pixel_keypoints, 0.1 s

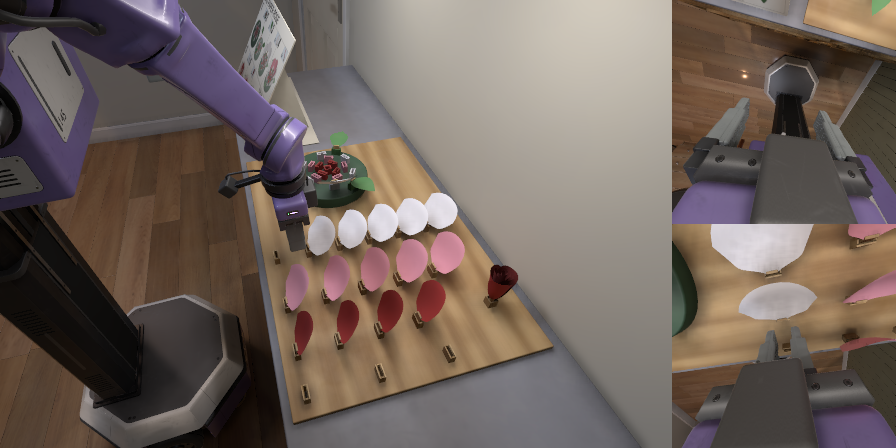R -73 25 681, 6 70 72, 27 68 -68, 21. L -356 -316 744, 1 71 71, 30 67 -68, 94. Base. Camera 557, -1 -71 -71

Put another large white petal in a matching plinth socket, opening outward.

R452457520461519516464539522 L296158500
